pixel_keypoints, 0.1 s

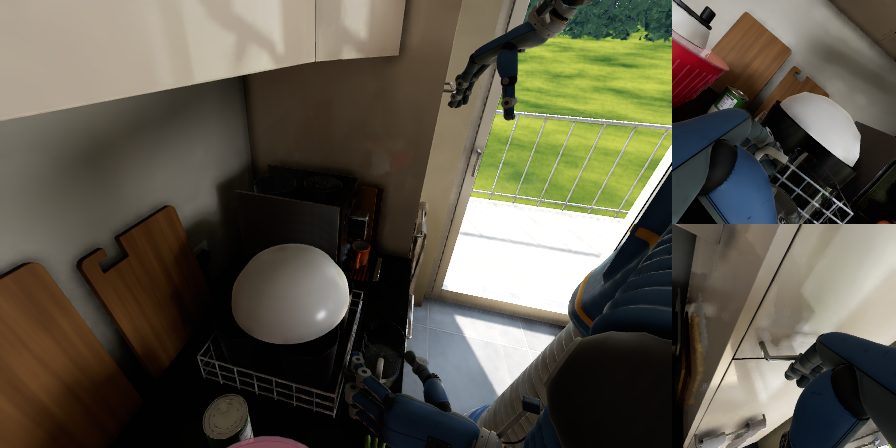R 427 -348 898, -4 85 53, -53 -46 71, 154, tips 26 -17 196, 37 167 199, 7 168 200, -22 168 194. L 111 310 682, -25 -28 93, 96 4 27, 106, tips 27 -9 198, 37 -141 199, 7 -141 199, -22 -142 194. Camera 698, 4 -85 -53

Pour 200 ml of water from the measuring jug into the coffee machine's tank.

R655254500670332500619315500i500500500 L571765515570698511522704515t500500500i500500500m500500500r500500500
